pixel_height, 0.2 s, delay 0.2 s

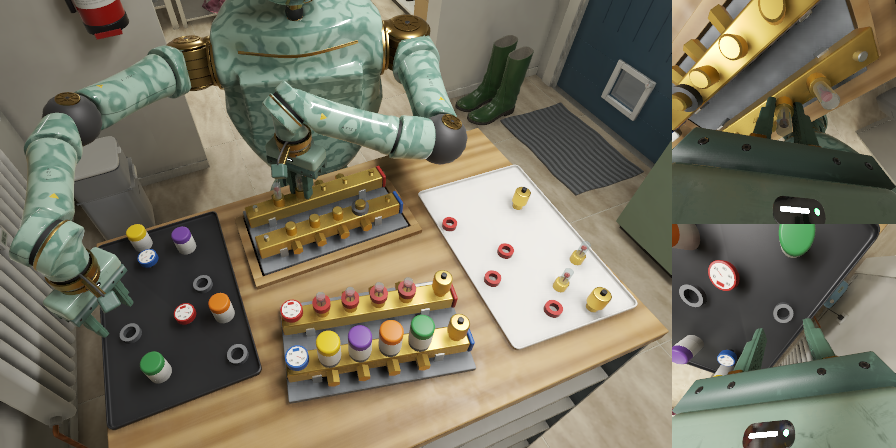R -412 683 368, 0 100 1, -40 0 -91, 52. L -103 690 658, 0 100 0, -88 0 47, 24. Base. Camera 767, -3 78 63, 100 4 0

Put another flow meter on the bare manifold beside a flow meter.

R112314084 L300189077500598500514 B500500500
